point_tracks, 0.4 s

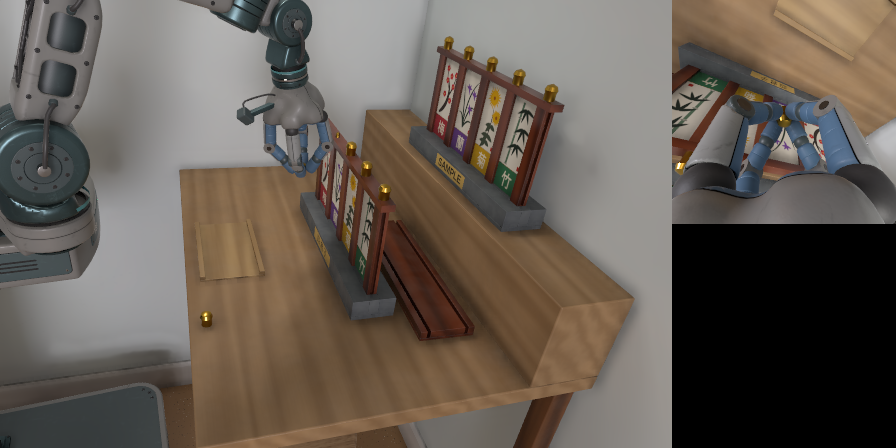R -64 -110 951, 7 78 62, 6 -62 78, 13, tips 0 -15 157, 16 0 157, 0 17 158, -16 0 157. Base. Camera 595, 9 -86 -50
0: (292.5, 103.1, 0.877)
1: (299.3, 168.3, 0.938)
2: (301.3, 158.7, 0.964)
3: (0.000, -0.015, 0.157)
4: (0.016, 0.000, 0.157)
5: (0.000, 0.017, 0.158)
6: (-0.016, 0.000, 0.157)
base: (0.000, 0.000, 0.000)

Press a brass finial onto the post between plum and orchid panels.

0: (321.7, 63.4, 0.919)
1: (326.7, 126.6, 0.985)
2: (327.4, 121.7, 1.001)
3: (0.000, 0.005, 0.144)
4: (-0.016, 0.001, 0.136)
5: (0.000, -0.017, 0.134)
6: (0.017, 0.001, 0.135)
